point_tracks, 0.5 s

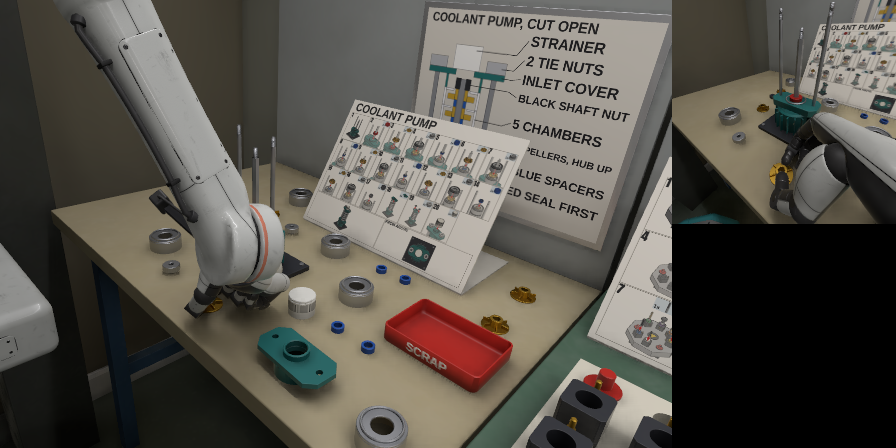R -204 124 774, -55 64 55, 43 -35 83, 4, tips 24 47 155, 26 82 157, 9 62 99, -14 57 89, -30 56 80. Base. Camera 457, 7 -91 -41
0: (241.8, 254.7, 0.708)
1: (204.6, 302.5, 0.764)
2: (214.2, 295.5, 0.784)
3: (0.024, 0.047, 0.155)
4: (0.026, 0.082, 0.157)
5: (0.009, 0.062, 0.099)
6: (-0.014, 0.057, 0.089)
7: (-0.030, 0.056, 0.080)
base: (0.000, 0.000, 0.000)

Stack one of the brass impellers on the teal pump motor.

0: (241.7, 238.2, 0.697)
1: (204.8, 287.3, 0.755)
2: (212.9, 281.7, 0.771)
3: (0.025, 0.054, 0.152)
4: (0.027, 0.076, 0.155)
5: (0.009, 0.062, 0.091)
6: (-0.015, 0.059, 0.081)
7: (-0.030, 0.058, 0.074)
